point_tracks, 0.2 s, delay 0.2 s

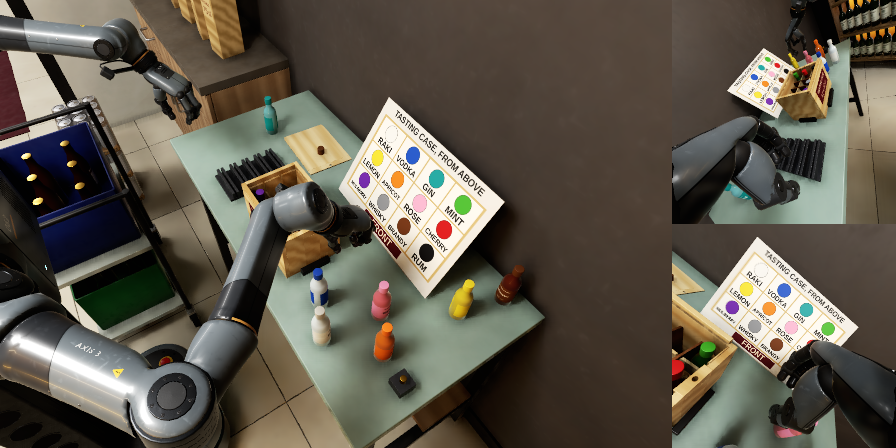R 24 38 916, 0 63 77, 84 -42 34, 34, tips 16 22 123, 26 72 124, 6 72 124, -13 40 66. L -406 -282 1130, 1 64 77, -97 -18 16, 34, tips 17 -21 123, 26 -72 124, 6 -72 124, -13 -40 66. Base. Camera 911, -1 -64 -77
0: (347.6, 203.3, 0.823)
1: (335.8, 246.6, 0.907)
2: (357.0, 235.7, 0.925)
3: (0.016, 0.022, 0.123)
4: (0.026, 0.072, 0.124)
5: (0.006, 0.072, 0.124)
6: (-0.013, 0.040, 0.066)
10: (165.4, 73.8, 1.037)
11: (170.3, 113.8, 1.134)
12: (189.3, 116.7, 1.125)
13: (0.017, -0.021, 0.123)
14: (0.026, -0.072, 0.124)
15: (0.006, -0.072, 0.124)
16: (-0.013, -0.040, 0.066)
base: (0.000, 0.000, 0.000)

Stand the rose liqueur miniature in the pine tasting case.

0: (384.0, 231.8, 0.788)
1: (368.8, 274.1, 0.872)
2: (390.2, 262.2, 0.890)
10: (165.5, 73.9, 1.037)
11: (170.4, 113.8, 1.134)
12: (189.4, 116.7, 1.125)
13: (0.017, -0.022, 0.123)
